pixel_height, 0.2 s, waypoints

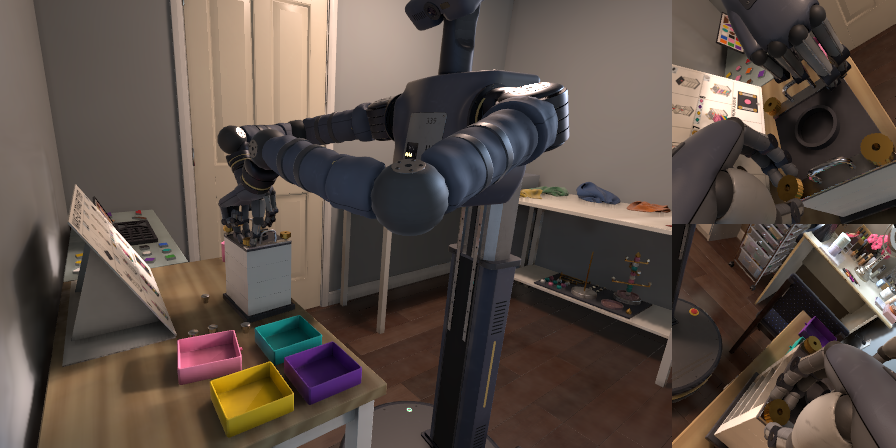R -178 243 908, 0 100 1, 71 1 -70, 18, tips 15 30 124, 23 64 125, 6 63 125, -10 40 61, -21 40 55. L -180 244 760, 0 100 -1, 70 -1 -71, 18, tips 14 -30 124, 23 -63 125, 6 -63 124, -10 -40 61, -21 -40 55. Base. Camera 437, 1 26 97, 100 -3 0

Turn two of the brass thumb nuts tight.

R262220194499547500485t501510497i499497500m500496499r500501497l500500498 L248237194501545500485t501489498i499505499m500503499r500500497l500499498 B500500500
